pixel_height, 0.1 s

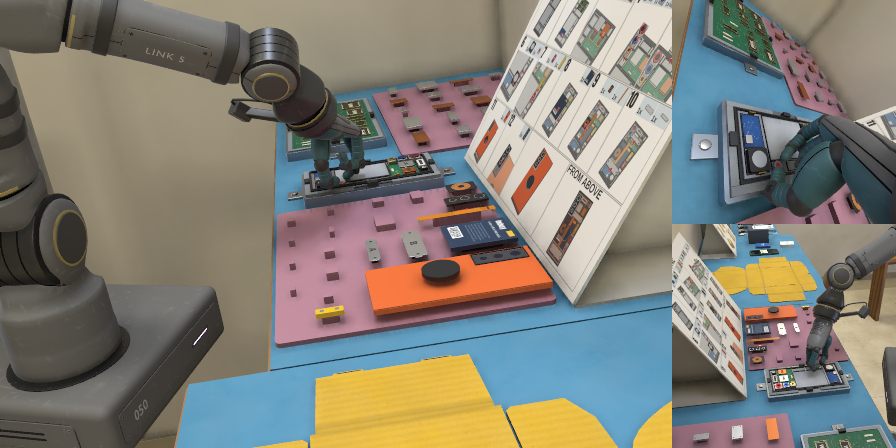R -38 334 909, -2 100 5, 66 -2 75, 4, tips 15 27 90, 15 51 92, 5 37 58. Base. Camera 352, -6 39 92, 99 14 0

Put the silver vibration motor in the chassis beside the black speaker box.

R345179021504500492501t500498501i500500500m500500500 B500500500
